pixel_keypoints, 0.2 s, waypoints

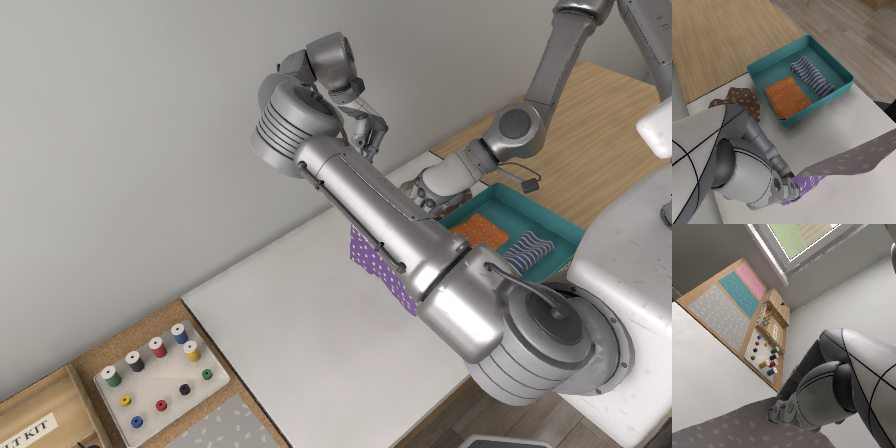R 158 -10 930, -30 52 80, -84 24 -48, 0, tips 17 43 136, 18 55 136, 7 48 67, -11 46 60. L 57 -124 1051, -15 95 28, -79 6 -60, 0, tips 17 -42 136, 18 -56 136, 7 -48 68, -12 -47 60. Base. Camera 1783, -5 -71 -70

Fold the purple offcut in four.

R619427510591484506584488505t503522492i504481491m500500500r500499501 L532326501521412502527411502t503477492i504519493m500500500r500501500 B500500500
